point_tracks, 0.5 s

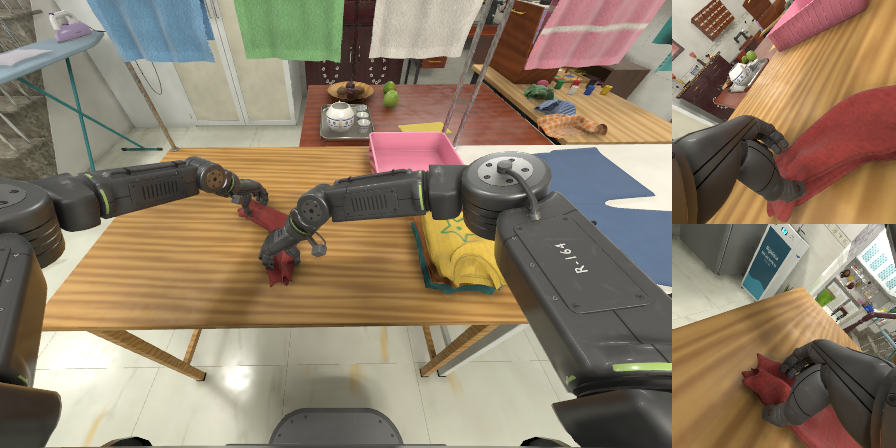R -127 97 589, 0 67 74, -99 8 -7, 47, tips 12 9 105, 18 69 105, 3 69 106, -10 69 102, -24 71 92. L -232 -49 719, 0 67 74, -49 65 -58, 46, tips 12 -10 105, 18 -69 105, 3 -69 105, -11 -69 102, -23 -71 92. Base. Head 0 48. Camera 1306, 0 -67 -75
0: (272.9, 231.0, 0.500)
1: (296.3, 261.9, 0.592)
2: (268.3, 264.4, 0.587)
3: (0.012, 0.009, 0.105)
4: (0.018, 0.069, 0.105)
5: (0.003, 0.069, 0.106)
6: (-0.010, 0.069, 0.102)
7: (-0.024, 0.071, 0.092)
10: (245.0, 173.0, 0.630)
11: (248.2, 213.5, 0.700)
12: (263.5, 199.8, 0.739)
13: (0.012, -0.010, 0.105)
14: (0.018, -0.069, 0.105)
15: (0.003, -0.069, 0.105)
16: (-0.011, -0.069, 0.102)
17: (-0.023, -0.071, 0.092)
base: (0.000, 0.000, 0.000)
head: (0.001, 0.839)

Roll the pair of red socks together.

0: (269.9, 216.8, 0.463)
1: (295.0, 253.7, 0.552)
2: (265.6, 252.7, 0.553)
3: (0.013, 0.010, 0.105)
4: (0.018, 0.069, 0.106)
7: (-0.023, 0.071, 0.092)
10: (236.5, 154.9, 0.589)
11: (241.0, 199.7, 0.659)
12: (257.6, 185.9, 0.698)
17: (-0.023, -0.071, 0.091)
